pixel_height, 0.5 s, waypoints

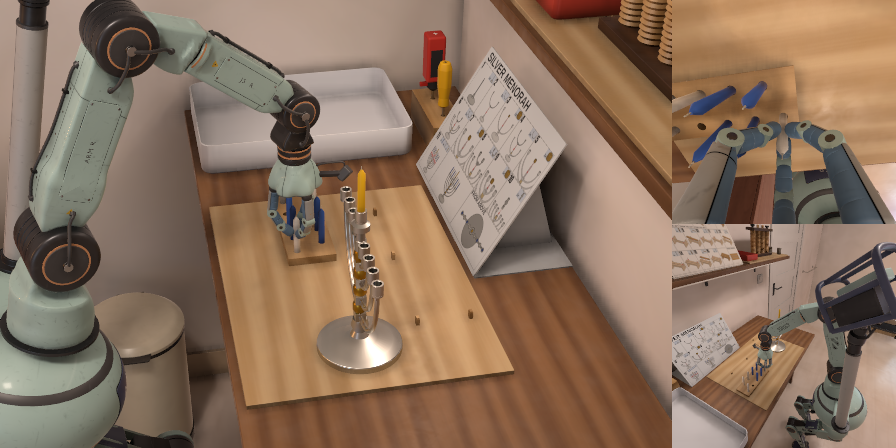R -76 1126 1724, 0 100 0, -45 0 -89, 6, tips 0 -12 146, 9 5 146, -10 6 146. Base. Camera 1201, 0 54 84, 100 0 0

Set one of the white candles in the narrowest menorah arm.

R293208128500504500494t500510495i487493492m513493492
